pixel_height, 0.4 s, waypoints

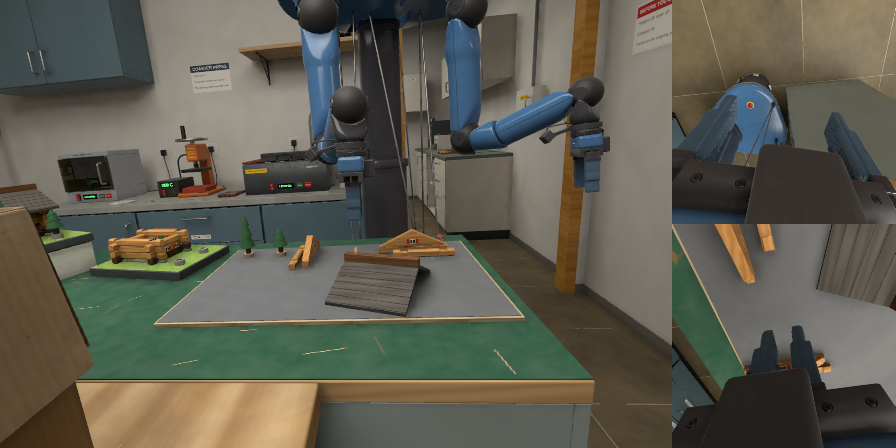R 29 161 752, -1 100 0, -13 0 -99, 18. L 623 161 901, 6 100 -6, -36 -4 -93, 94. Base. Camera 271, -2 23 97, 100 7 0

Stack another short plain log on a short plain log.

R416221085501496499500 L585184110 B500500500
